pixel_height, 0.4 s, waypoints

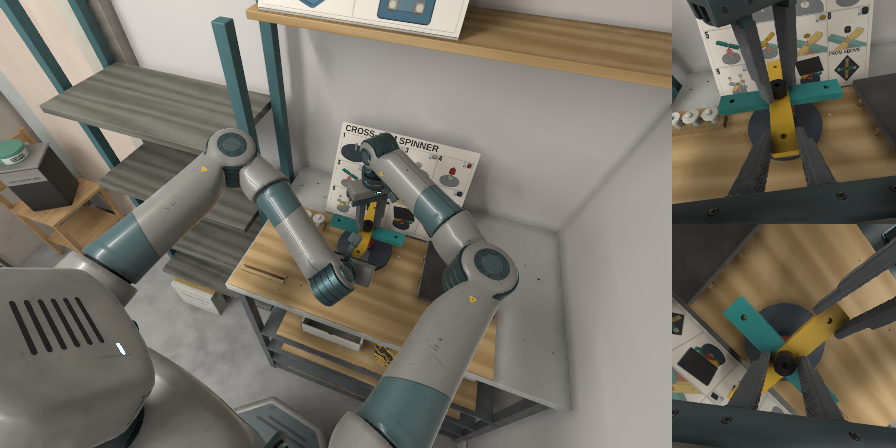R 103 720 591, 0 100 0, -95 0 -32, 42. L 70 735 503, 27 64 72, 94 0 -35, 36. Camera 851, 1 77 64, 100 -2 0

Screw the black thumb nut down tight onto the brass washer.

R367224131500499500460 L357252116500500500464
